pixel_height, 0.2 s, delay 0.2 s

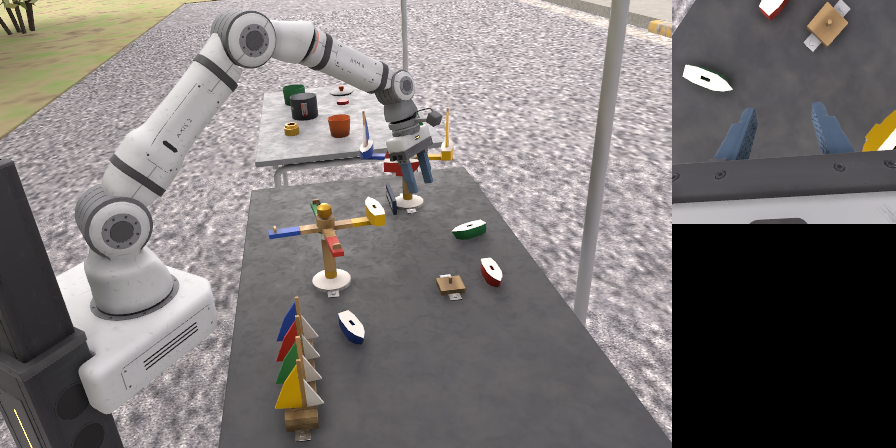R 148 543 1230, 21 96 -17, -63 1 -77, 54. Base. Camera 737, -4 46 89, 100 9 0

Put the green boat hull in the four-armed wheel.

R452189146488426469500 B500500500
